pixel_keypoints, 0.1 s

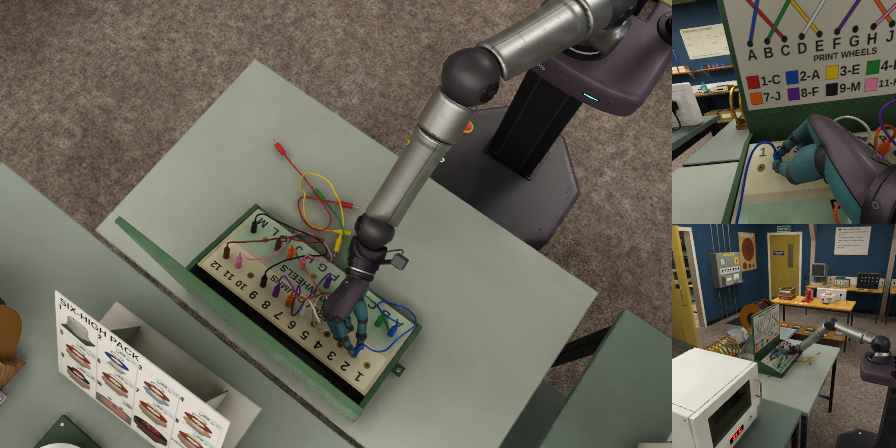R 36 243 1244, 20 93 31, -80 34 -49, 0, tips 16 35 125, 16 56 127, 7 45 63, -10 43 56, -22 42 51. Base. Camera 2192, -1 -32 -95

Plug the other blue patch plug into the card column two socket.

R505601503520679502514684505t501519493i503481493m500500500r500499500l500500500 B500500500
